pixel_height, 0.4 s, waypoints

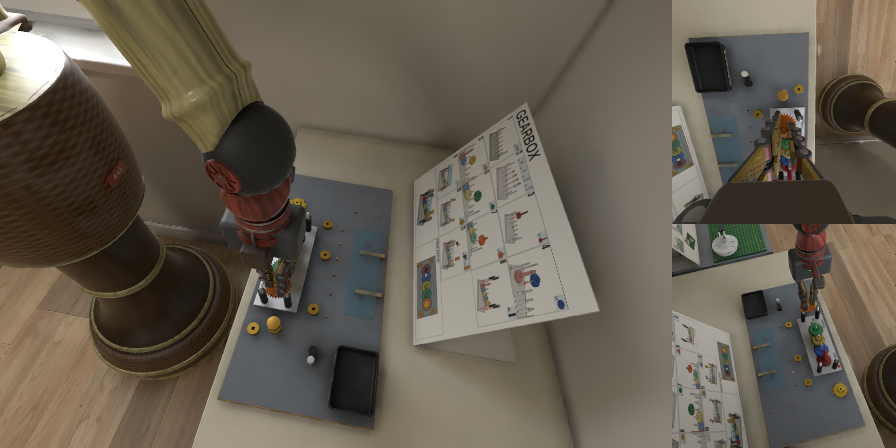R -67 476 219, -1 100 0, -99 -1 16, 9. Base. Camera 606, 5 82 57, 100 -6 0

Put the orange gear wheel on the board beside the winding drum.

R279328107500500500498 B500500500
